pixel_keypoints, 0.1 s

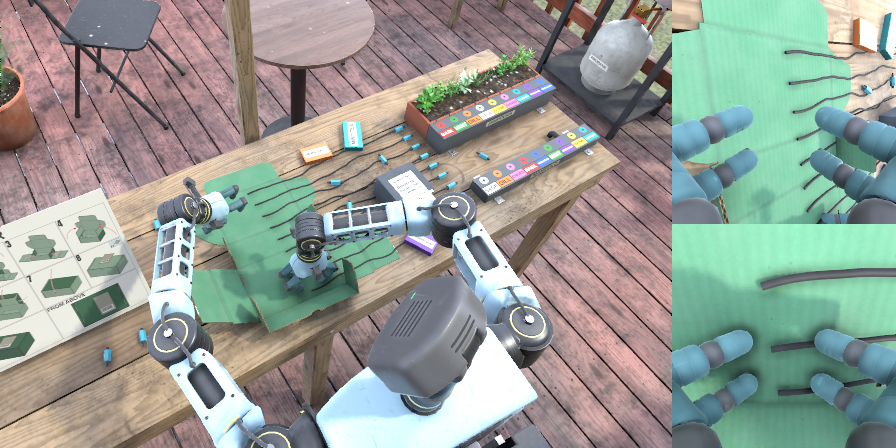R -71 142 1322, -7 56 82, 88 -35 31, 40, tips 19 -28 112, 19 28 112, -19 28 112, -19 -28 112. L -264 -39 1323, 31 -7 95, 78 -55 -29, 39, tips 19 28 112, 19 -28 112, -19 -27 112, -19 28 112. Base. Camera 1171, 7 -57 -82

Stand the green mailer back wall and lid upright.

R472550508459593506483578508t500497502i500501501m500504504r500495503 L369479502401467503387484501t500500500i500500500m500500501r500500501 B500500500
